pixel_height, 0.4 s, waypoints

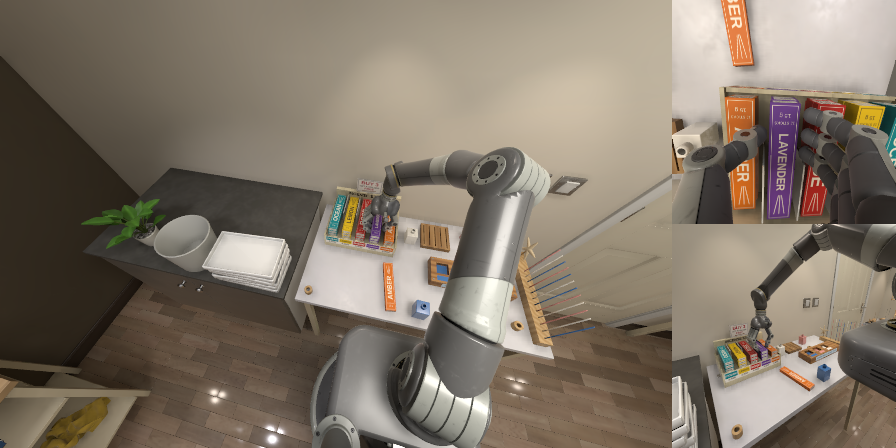R 185 800 600, -11 99 -6, -97 -9 21, 45, tips 0 -35 176, 30 34 178, 0 34 178, -30 33 178. Base. Camera 950, 0 80 61, 100 0 0

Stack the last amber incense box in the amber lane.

R380231173500500500506t500497500i500502500m500503500r500503500 B500500500
